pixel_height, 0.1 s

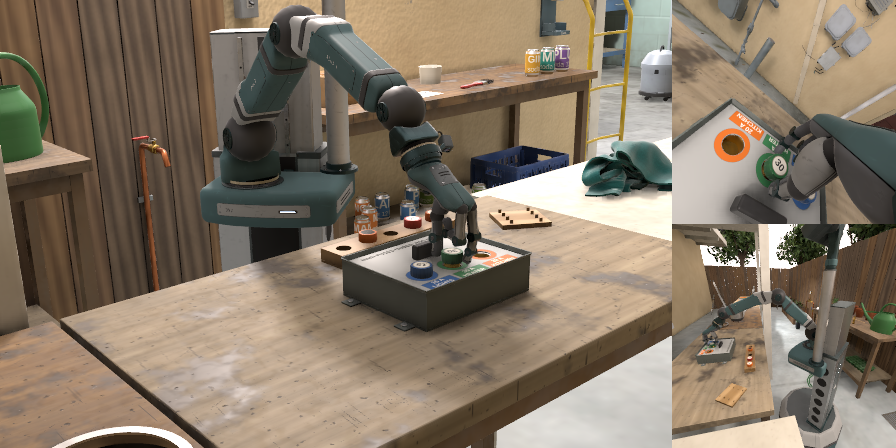R 165 430 1195, -1 100 -1, 53 0 -85, 22, tips 6 20 125, 24 70 126, 7 44 70. Base. Camera 511, -1 30 95, 100 3 0

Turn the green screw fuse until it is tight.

R451251080500500500488t492509500i508491499m500500500 B500500500
